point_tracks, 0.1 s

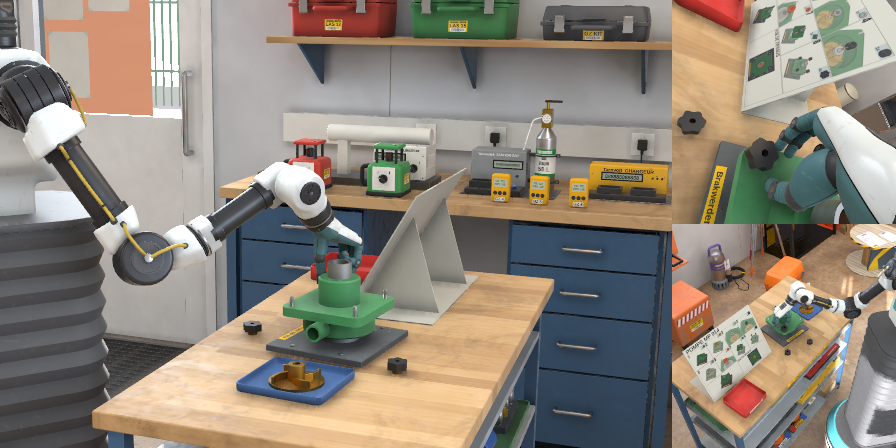R -3 109 1951, -1 98 20, 72 -13 69, 32, tips 15 22 125, 24 70 125, 6 70 126, -10 40 66, -21 39 60. Base. Camera 615, 1 -98 -20
0: (334.2, 218.6, 1.926)
1: (323.8, 280.8, 1.933)
2: (342.9, 276.2, 1.969)
3: (0.015, 0.022, 0.125)
4: (0.024, 0.070, 0.125)
5: (0.006, 0.070, 0.126)
6: (-0.010, 0.040, 0.066)
7: (-0.021, 0.039, 0.060)
base: (0.000, 0.000, 0.000)

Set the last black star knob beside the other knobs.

0: (322.4, 218.0, 1.932)
1: (312.7, 279.9, 1.939)
2: (331.1, 275.5, 1.973)
3: (0.014, 0.025, 0.125)
4: (0.024, 0.070, 0.126)
7: (-0.021, 0.039, 0.059)
base: (0.000, 0.000, 0.001)
